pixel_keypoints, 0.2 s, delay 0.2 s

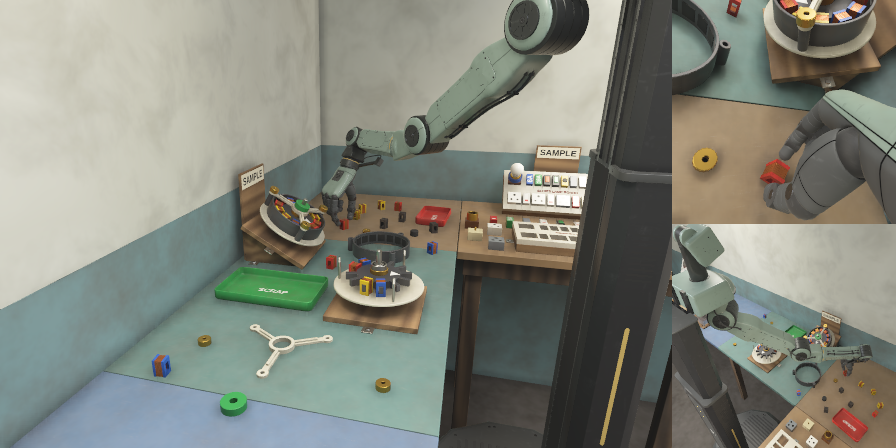R 25 -19 1542, 13 90 41, -75 36 -55, 19, tips 19 30 149, 20 83 150, 8 52 90, -14 49 80. Base. Camera 512, 0 -95 -32

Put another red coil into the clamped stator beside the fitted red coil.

R502439500510488498503492502t500505500i501494500m500500499r500500500
